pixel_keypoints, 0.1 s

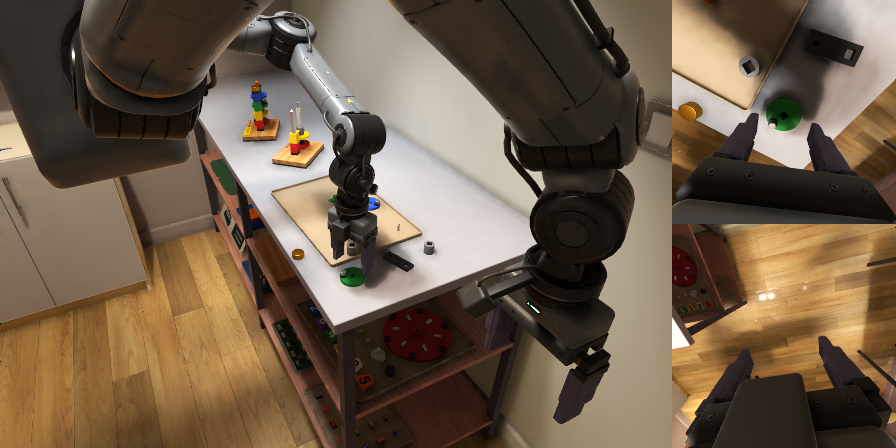R 213 161 509, 3 82 57, 43 50 -75, 94. L 37 75 1003, 3 82 57, 76 35 -55, 69. Base. Camera 686, -3 -82 -57

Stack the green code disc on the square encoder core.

R718596500 L515483502532564501500541502 B500500500
